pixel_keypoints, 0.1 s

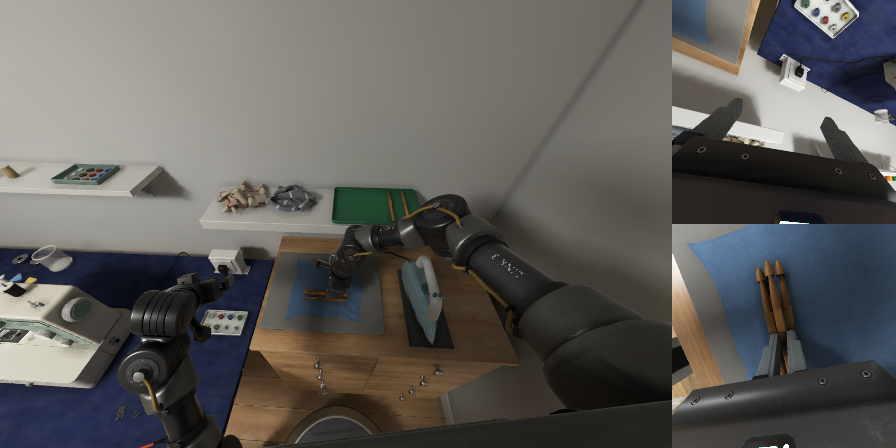R -22 247 805, -26 67 69, 6 -70 71, 11. L -344 161 596, -21 2 98, -96 20 -21, 110. Base. Head -5 45. Camera 1643, 0 -71 -71

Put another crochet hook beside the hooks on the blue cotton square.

R502575500493605505493597495 L351608500
